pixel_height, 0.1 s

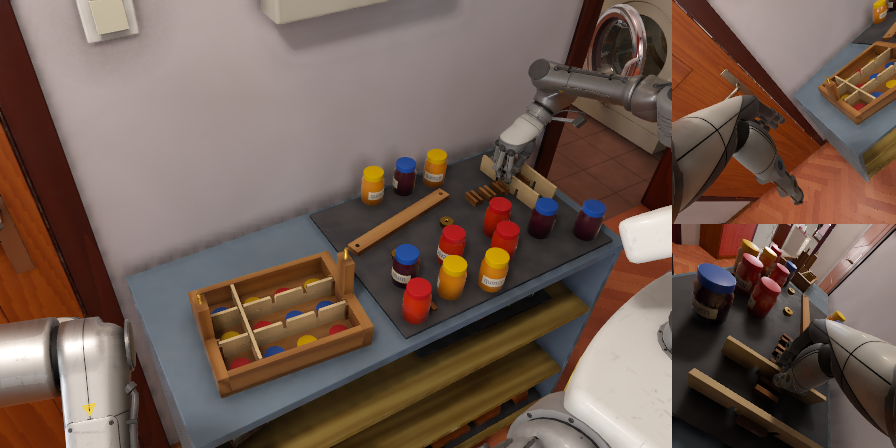R 440 893 1160, -4 100 -3, -85 -5 -53, 3, tips 17 39 135, 26 59 136, 7 59 136, -11 43 71. L -315 678 427, 0 100 0, 35 0 -94, 104, tips 9 10 133, 25 -112 135, 7 -113 135, -11 -113 131. Base. Camera 944, 1 68 74, 100 -2 0

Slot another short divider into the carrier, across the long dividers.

R509169065500500500497t503525490i496487495m500491495r500500497 L084383265 B500500500
